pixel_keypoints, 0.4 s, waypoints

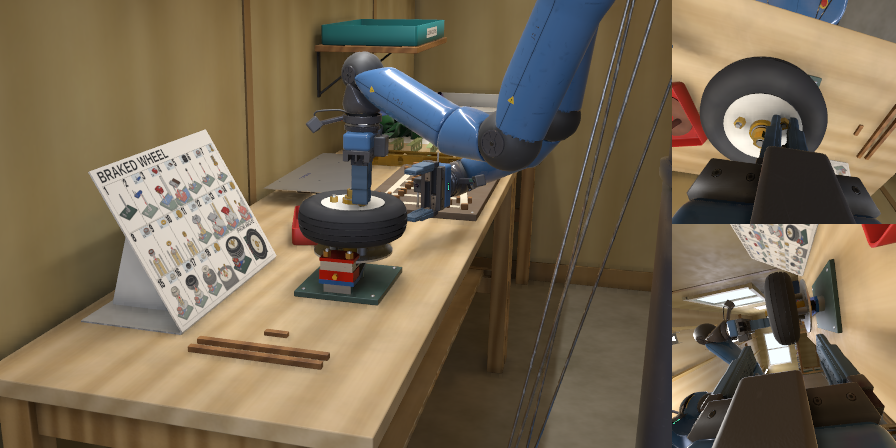R 159 -60 1756, -59 22 -77, 1 96 27, 88. L 47 -51 1549, 0 96 28, -26 27 -93, 12. Camera 556, -1 -96 -28

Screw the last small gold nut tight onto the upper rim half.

R604439500 L525360500521461495527452504
